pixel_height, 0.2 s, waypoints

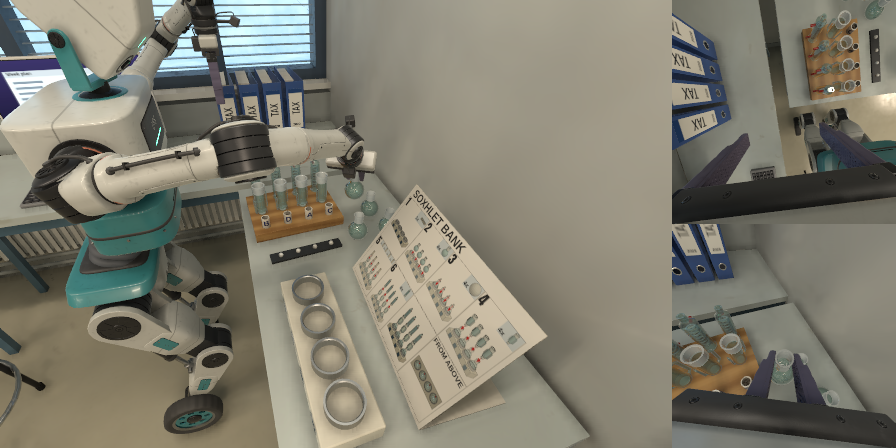R 69 499 844, 15 73 67, 98 0 -21, 31. L -368 320 1041, 0 100 0, 32 0 -95, 128. Base. Camera 672, 1 63 77, 100 -2 0

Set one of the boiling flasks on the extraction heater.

R358178192500500500470 L218092352500500500500 B500500500
